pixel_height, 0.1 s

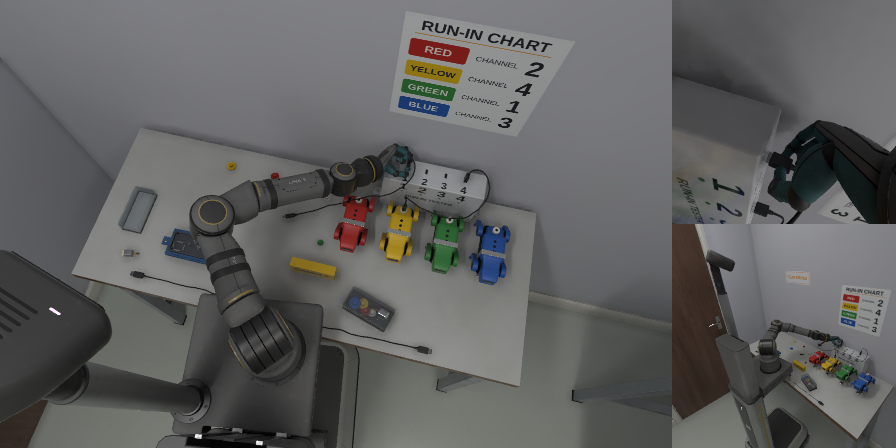R 190 1078 610, 86 49 -11, 23 -18 96, 5, tips 13 27 90, 15 50 92, 5 38 52. Base. Camera 1245, 0 92 38, 100 0 0

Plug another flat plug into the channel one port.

R410166157500500503495t504516491i504483489m500500500 B500500500
